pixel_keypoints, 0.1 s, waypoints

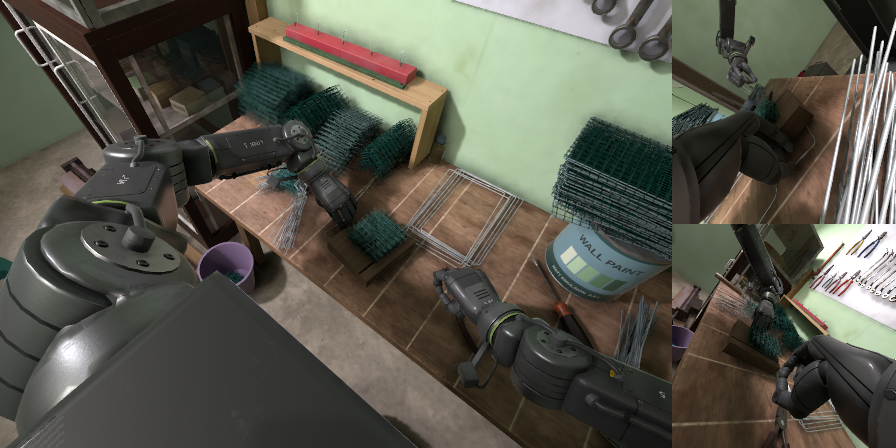R 178 117 566, -14 23 96, -31 -93 17, 0, tips 15 33 90, 17 43 91, 5 37 57, -8 35 51, -18 34 46. L 6 -5 746, 28 62 73, -60 -48 64, 11, tips 11 -29 104, 19 -53 106, 4 -52 105, -10 -51 102, -23 -52 92. Camera 614, 0 -59 -81

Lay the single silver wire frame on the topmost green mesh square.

R641597500t500502499i500499499m500500500r500500500l500500500 L485443499496490507510506491t504512501i499496499m500491500r500495500l500495500
